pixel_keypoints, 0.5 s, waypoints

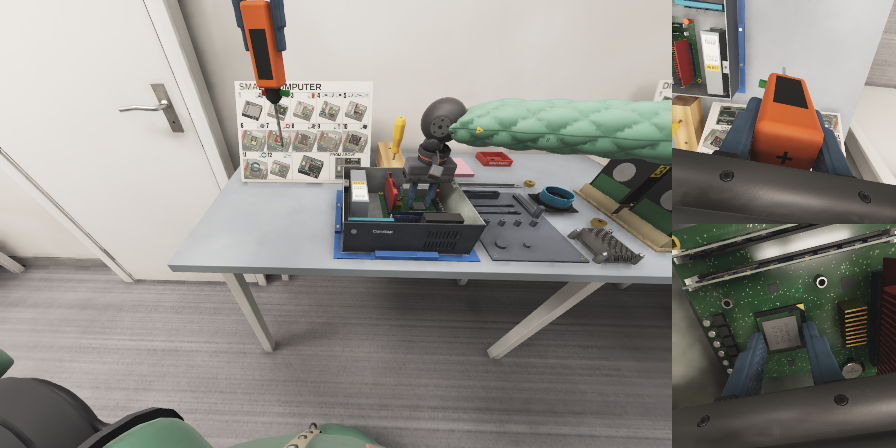R 225 -61 609, 0 75 67, -100 -1 2, 35. L -113 -290 357, 1 74 67, -99 -10 12, 42. Base. Camera 394, 0 -75 -67

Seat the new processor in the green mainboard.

R599383450595449457574449457 L407094497413226496444226500 B500500500
